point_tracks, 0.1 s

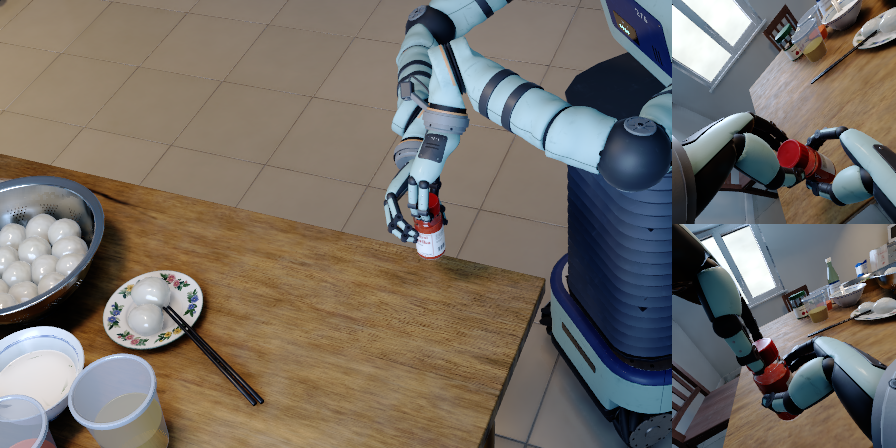R 135 3 1510, 49 78 -39, -87 42 -26, 36, tips 12 14 104, 17 62 105, 3 63 105. L 134 -28 1474, 12 72 68, 42 -66 62, 31, tips 13 -16 104, 18 -61 105, 3 -57 105. Camera 1188, -14 -70 -70
0: (384.3, 164.7, 1.558)
1: (441.1, 217.4, 1.518)
2: (409.4, 233.1, 1.503)
3: (0.012, 0.014, 0.104)
4: (0.017, 0.062, 0.105)
5: (0.003, 0.063, 0.105)
10: (422.2, 139.7, 1.392)
11: (433.4, 192.4, 1.489)
12: (420.6, 215.0, 1.458)
13: (0.013, -0.016, 0.104)
14: (0.018, -0.061, 0.105)
15: (0.003, -0.057, 0.105)

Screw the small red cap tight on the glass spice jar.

0: (384.6, 164.5, 1.557)
1: (437.1, 219.4, 1.515)
2: (414.0, 230.9, 1.505)
3: (0.016, 0.046, 0.094)
4: (0.017, 0.042, 0.099)
5: (0.003, 0.052, 0.102)
10: (422.8, 140.5, 1.391)
11: (435.3, 197.4, 1.482)
12: (419.1, 210.6, 1.466)
13: (0.014, -0.039, 0.098)
14: (0.017, -0.046, 0.101)
15: (0.003, -0.050, 0.103)
